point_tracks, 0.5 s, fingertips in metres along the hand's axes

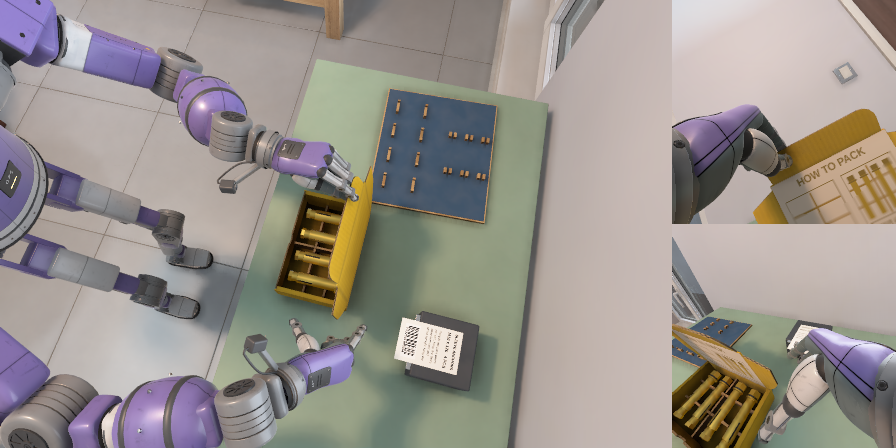R -12 175 744, -1 -33 95, 99 10 5, 72, tips 15 -12 123, 16 106 124, 6 43 75, -10 40 66. L 20 -49 742, 73 51 46, -58 11 80, 0, tips 16 -45 123, 17 -58 126, 6 -44 67, -10 -40 58. Base. Camera 912, -3 -32 -95
0: (327.8, 371.7, 0.630)
1: (301.0, 323.7, 0.741)
2: (354.7, 328.3, 0.746)
3 thumb: (0.015, -0.012, 0.123)
4 index: (0.016, 0.106, 0.124)
5 middle: (0.006, 0.043, 0.075)
6 ring: (-0.010, 0.040, 0.066)
10: (291.6, 153.3, 0.686)
11: (343.0, 195.3, 0.750)
12: (350.1, 193.4, 0.734)
13 thumb: (0.016, -0.045, 0.123)
14 index: (0.017, -0.058, 0.126)
15 middle: (0.006, -0.044, 0.067)
16 ring: (-0.010, -0.040, 0.058)
base: (0.000, 0.000, 0.000)

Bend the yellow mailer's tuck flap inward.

0: (328.6, 371.8, 0.631)
1: (301.6, 323.8, 0.742)
2: (355.3, 328.5, 0.746)
4 index: (0.015, 0.106, 0.124)
6 ring: (-0.010, 0.039, 0.067)
10: (286.2, 161.7, 0.718)
11: (341.2, 199.9, 0.769)
12: (346.9, 197.6, 0.752)
13 thumb: (0.018, -0.062, 0.115)
14 index: (0.021, -0.032, 0.115)
15 middle: (0.006, -0.045, 0.063)
16 ring: (-0.010, -0.042, 0.056)
